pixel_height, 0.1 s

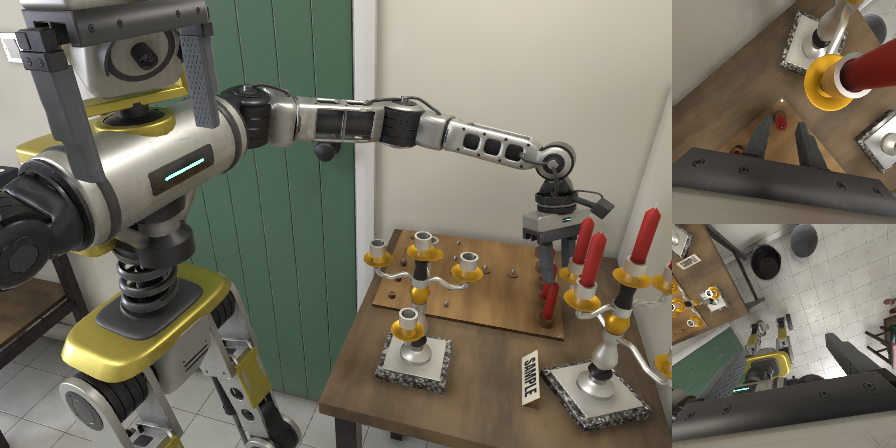R -143 116 349, 0 100 0, -46 0 -89, 110. L 390 526 714, 9 96 -28, -95 0 -33, 34. Base. Camera 648, -2 50 87, 100 3 0

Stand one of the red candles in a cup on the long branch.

R153134533 L555285095500500500500 B500500500
